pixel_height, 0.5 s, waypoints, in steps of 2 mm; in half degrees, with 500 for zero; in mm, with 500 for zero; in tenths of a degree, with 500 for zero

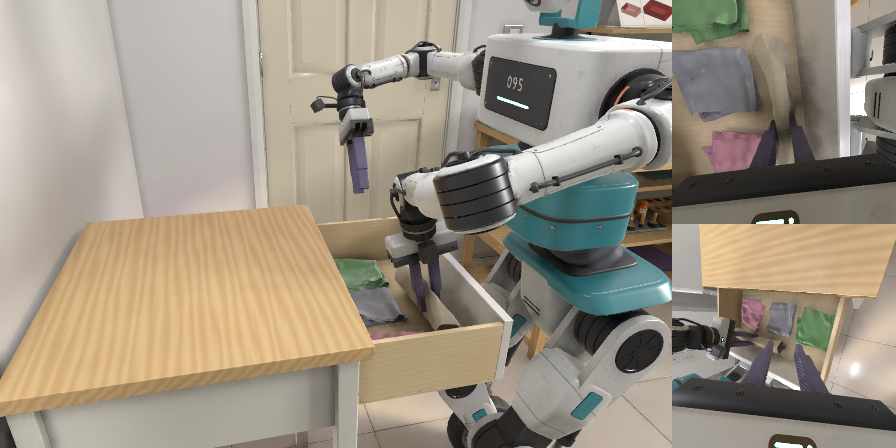R 60 390 1076, 12 85 -52, -18 53 83, 39. L 193 561 850, 20 98 5, 95 -20 22, 21. Base. Camera 1270, 0 41 91, 100 0 0

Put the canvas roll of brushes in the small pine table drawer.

R360185440 L433305349501500494494 B500500500
